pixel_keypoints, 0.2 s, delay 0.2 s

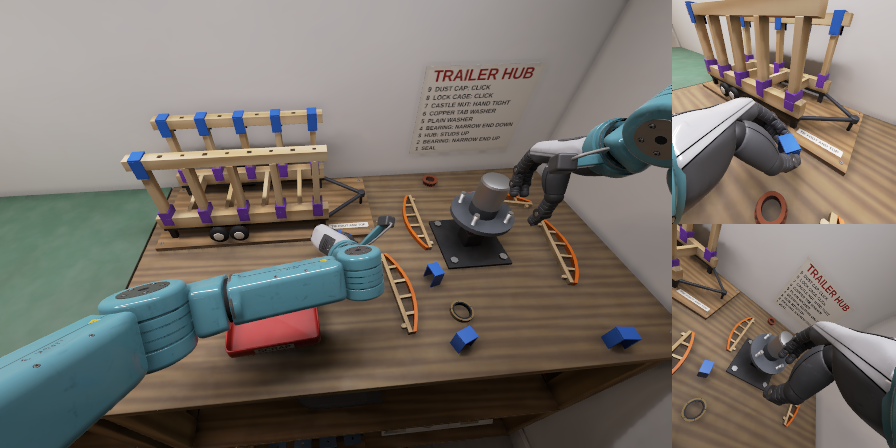R 304 -33 477, 0 70 72, 6 -72 70, 50, tips 15 14 124, 21 79 126, 4 79 125. L 15 33 666, 33 5 94, 88 34 -33, 26, tips 15 -26 124, 21 -67 125, 4 -67 125. Base. Head 3 46. Camera 559, 0 -70 -72

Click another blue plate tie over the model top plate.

R730365500t500499500m500500500 L457456380490495391478487391t502481494i500513496m500506498 B500500500
